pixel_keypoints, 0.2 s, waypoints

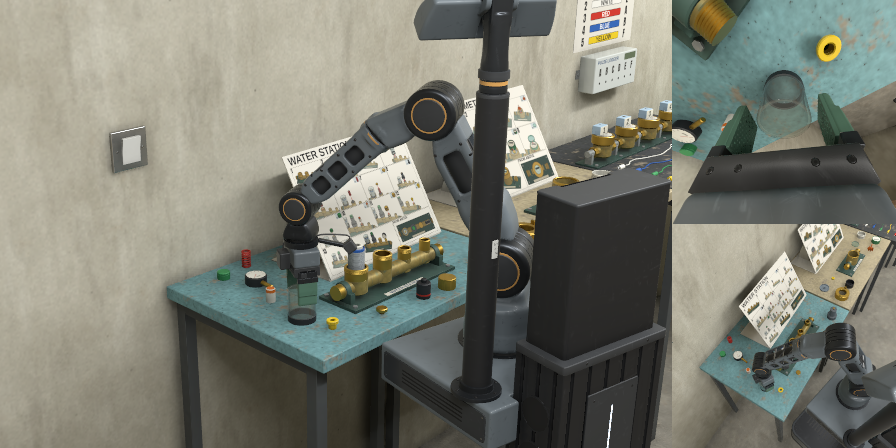R -70 137 1993, 0 94 35, 29 33 -90, 76. Camera 885, 0 -94 -35

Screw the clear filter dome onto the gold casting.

R464524502461594497470616507
